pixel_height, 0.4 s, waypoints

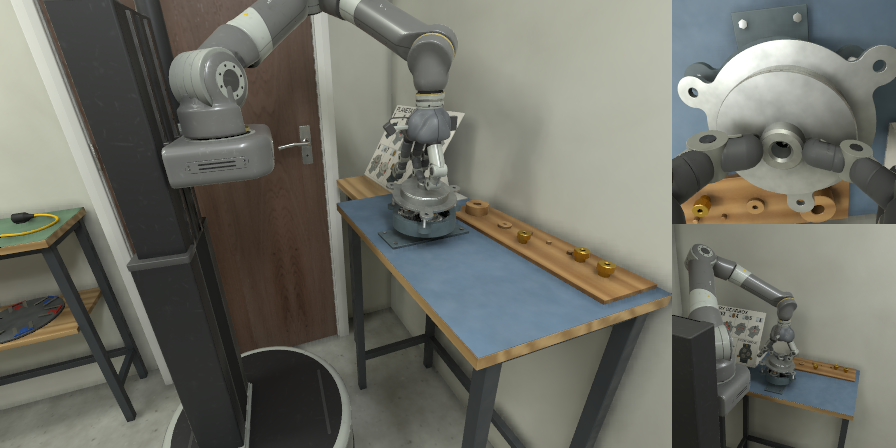R 197 247 750, -1 100 3, -14 -3 99, 27, tips 0 -27 158, 30 101 174, 0 23 160, -30 103 173. Camera 372, -3 41 91, 100 7 0

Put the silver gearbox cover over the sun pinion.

R424185119496501497485t500515491i500506496m500477488r500505496
